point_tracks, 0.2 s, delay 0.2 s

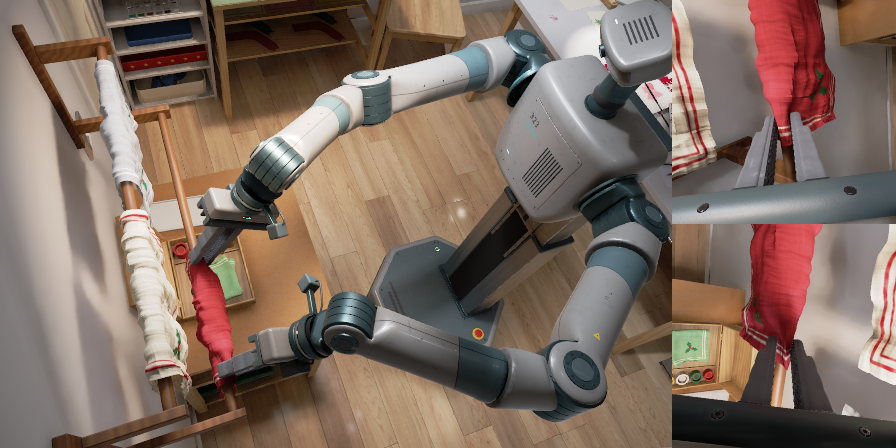R -250 61 923, -60 60 53, -70 -7 -71, 17. L -177 245 840, -76 40 51, 60 14 79, 17. Base. Camera 1448, 13 -46 -88
0: (232.5, 216.7, 0.860)
1: (209.6, 256.1, 0.937)
2: (191.8, 255.7, 0.910)
10: (280.3, 348.4, 0.779)
11: (238.6, 366.7, 0.855)
12: (221.8, 368.6, 0.826)
base: (0.000, 0.000, 0.000)

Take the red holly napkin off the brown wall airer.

0: (233.5, 215.7, 0.857)
1: (209.0, 255.2, 0.931)
2: (194.0, 254.8, 0.909)
10: (282.2, 347.0, 0.777)
11: (239.1, 366.0, 0.850)
12: (224.9, 367.6, 0.825)
